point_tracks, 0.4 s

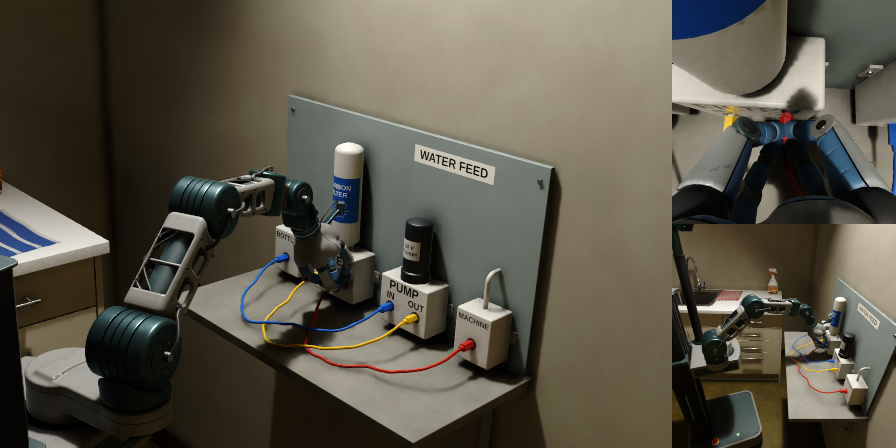R -3 121 1917, 34 67 66, 9 67 -73, 6, tips 0 -9 158, 11 0 157, 0 16 158, -15 0 158. Base. Camera 1698, 4 -94 -34
0: (314.0, 242.6, 1.838)
1: (333.2, 274.9, 1.927)
2: (334.2, 283.5, 1.908)
3: (0.000, -0.009, 0.158)
4: (0.011, 0.000, 0.157)
5: (0.000, 0.016, 0.158)
6: (-0.015, 0.000, 0.158)
base: (0.000, 0.000, 0.000)

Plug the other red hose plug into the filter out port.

0: (307.6, 245.8, 1.828)
1: (327.8, 278.4, 1.915)
2: (328.6, 285.2, 1.901)
3: (0.000, -0.004, 0.155)
4: (0.004, 0.000, 0.154)
5: (0.000, 0.006, 0.154)
6: (-0.006, 0.000, 0.154)
base: (0.001, 0.000, 0.000)
